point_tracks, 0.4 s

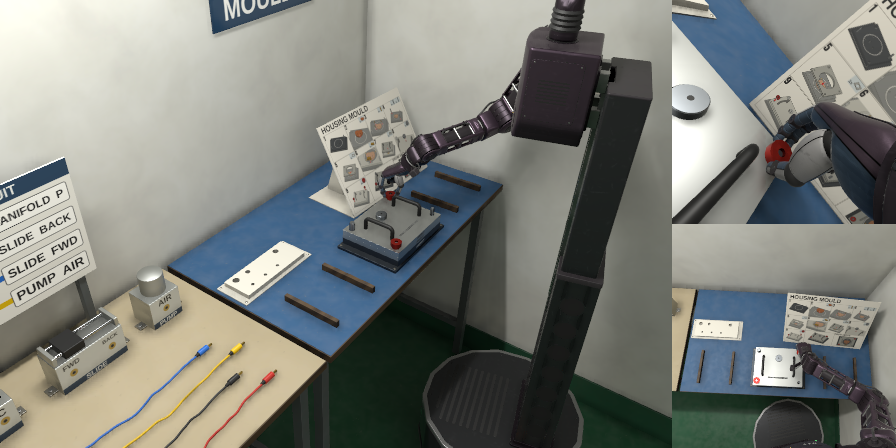R 169 -93 1883, 0 82 57, -91 -24 35, 22, tips 13 22 104, 21 56 105, 5 57 106, -8 35 48, -18 34 44. Base. Camera 1070, 0 -82 -57
0: (391.7, 158.7, 1.815)
1: (396.0, 194.5, 1.875)
2: (383.4, 191.5, 1.890)
3: (0.013, 0.022, 0.104)
4: (0.021, 0.056, 0.105)
5: (0.005, 0.057, 0.106)
6: (-0.008, 0.035, 0.048)
7: (-0.018, 0.034, 0.044)
base: (0.000, 0.000, 0.000)

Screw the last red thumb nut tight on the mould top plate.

0: (391.7, 158.9, 1.814)
1: (393.0, 194.7, 1.875)
2: (386.3, 191.5, 1.890)
3: (0.018, 0.062, 0.082)
4: (0.017, 0.035, 0.096)
5: (0.004, 0.034, 0.094)
7: (-0.018, 0.035, 0.043)
